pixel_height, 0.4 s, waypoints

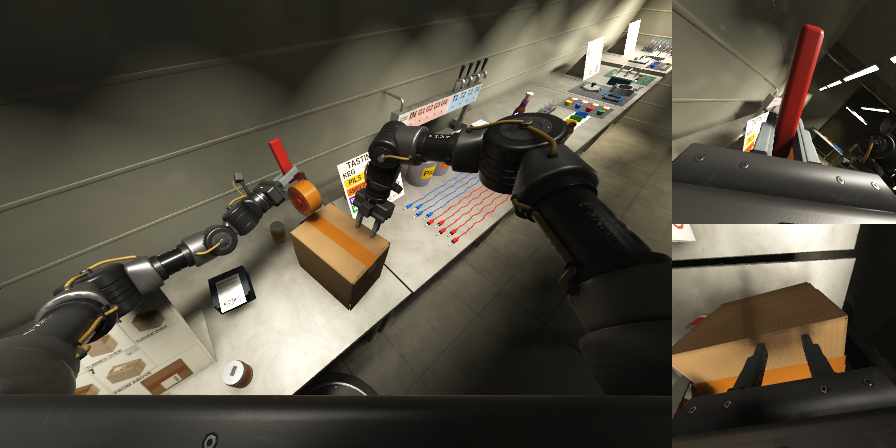R 94 553 445, -14 98 -15, 73 0 -68, 48. L -138 426 573, 60 -18 78, 65 -46 -60, 22. Base. Head 0 50. Camera 785, 0 76 64, 100 0 0

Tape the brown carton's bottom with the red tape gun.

R364230223500500500500 L284165361494500493478 B500500500 E499500
